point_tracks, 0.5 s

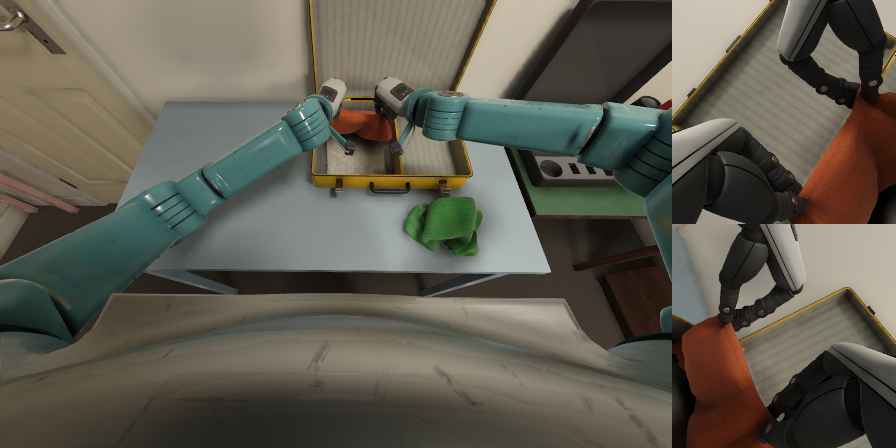R 119 -291 575, -1 -12 99, -55 -83 -11, 0, tips 19 35 125, 22 52 126, 4 48 126. L -5 -289 576, -1 -12 99, -32 94 11, 0, tips 15 -40 125, 21 -52 126, 4 -50 125. Base. Head 1 66. Camera 554, 0 -41 -91
0: (394.1, 87.2, 0.456)
1: (383.6, 113.0, 0.576)
2: (379.4, 106.1, 0.574)
3: (0.019, 0.035, 0.125)
4: (0.022, 0.052, 0.126)
5: (0.004, 0.048, 0.126)
10: (332.9, 88.2, 0.457)
11: (331.8, 114.3, 0.577)
12: (334.3, 106.5, 0.575)
13: (0.015, -0.040, 0.125)
14: (0.021, -0.052, 0.126)
15: (0.004, -0.050, 0.125)
base: (0.000, 0.000, 0.000)
head: (0.011, 1.151)

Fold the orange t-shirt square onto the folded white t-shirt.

0: (393.0, 102.4, 0.465)
1: (382.9, 126.2, 0.585)
2: (378.8, 119.6, 0.583)
3: (0.017, 0.051, 0.120)
4: (0.020, 0.041, 0.121)
5: (0.004, 0.042, 0.123)
10: (332.6, 102.8, 0.465)
11: (331.7, 127.4, 0.586)
12: (334.1, 119.9, 0.584)
13: (0.017, -0.055, 0.119)
14: (0.020, -0.040, 0.122)
15: (0.005, -0.046, 0.123)
